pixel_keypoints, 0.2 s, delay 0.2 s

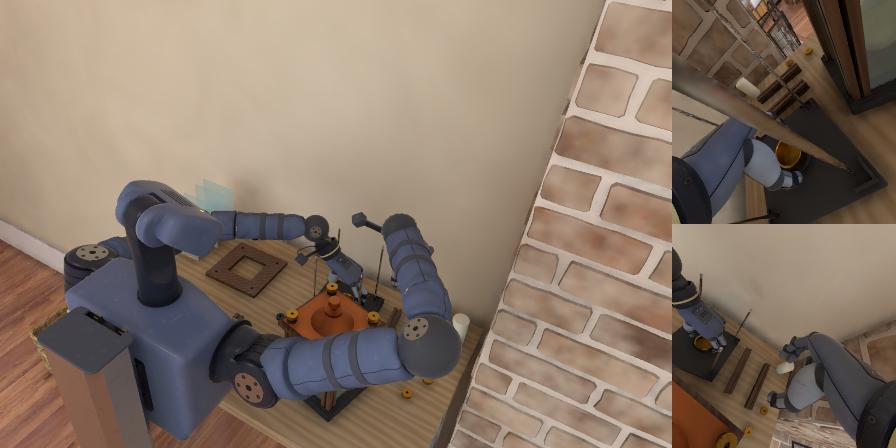R 154 114 1288, -6 80 60, 51 -49 70, 56, tips 15 12 124, 24 82 125, 6 83 125, -10 40 66, -21 39 59. L 26 208 1548, -2 80 60, -87 -31 39, 66, tips 15 -6 124, 24 -87 125, 6 -87 125, -9 -41 63, -21 -38 58. Base. Camera 1994, 7 -79 -61

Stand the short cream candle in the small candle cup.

R589532545577605540593577540t500499500i500501500m500501500r500500500l501500501 L495535483485580482511591486t500500500i500500500m500500500r499500503l500499501
